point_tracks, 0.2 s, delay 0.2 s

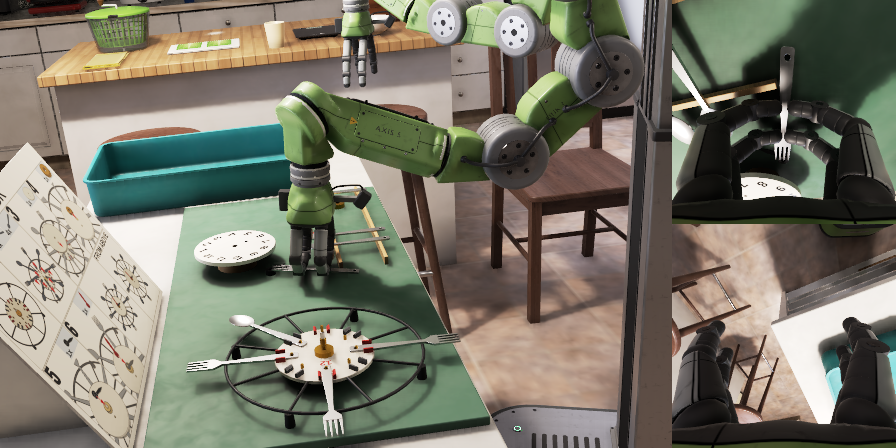R 59 -355 1901, 8 93 37, -23 38 -90, 126, tips 18 -74 147, 18 74 147, -18 74 147, -18 -74 147. L -34 74 1251, 3 93 38, -13 38 -92, 4, tips 19 11 131, 18 -10 131, -18 -9 131, -18 8 131. Base. Camera 1362, -8 -93 -37
0: (356.4, 22.6, 1.856)
1: (365.9, 67.8, 1.966)
2: (353.7, 80.6, 1.835)
3: (0.018, -0.074, 0.147)
4: (0.018, 0.074, 0.147)
5: (-0.018, 0.074, 0.147)
6: (-0.018, -0.074, 0.147)
10: (310.3, 198.7, 1.206)
11: (312.0, 273.9, 1.240)
12: (314.4, 267.1, 1.262)
13: (0.019, 0.011, 0.131)
14: (0.018, -0.010, 0.131)
15: (-0.018, -0.009, 0.131)
16: (-0.018, 0.008, 0.131)
base: (0.000, 0.000, 0.000)

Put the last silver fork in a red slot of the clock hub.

10: (307.9, 175.4, 1.178)
11: (309.2, 252.2, 1.215)
12: (312.5, 246.9, 1.233)
13: (0.019, 0.003, 0.126)
14: (0.018, 0.003, 0.123)
15: (-0.018, 0.004, 0.122)
16: (-0.018, -0.006, 0.122)
